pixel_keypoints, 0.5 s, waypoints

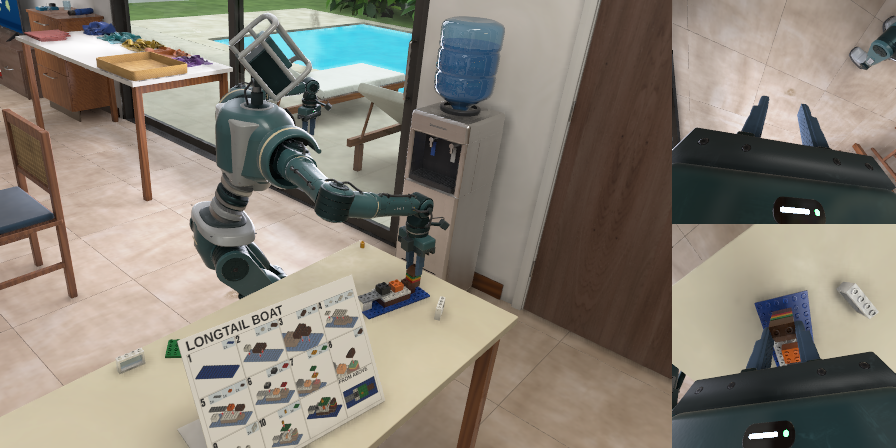R 229 130 1696, -1 87 49, 55 41 -73, 30. L -119 -392 2506, -7 89 46, -54 35 -76, 41. Base. Camera 967, 6 -89 -46

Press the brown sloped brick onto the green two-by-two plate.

R580515502573563498580571505 L473324500 B500500500
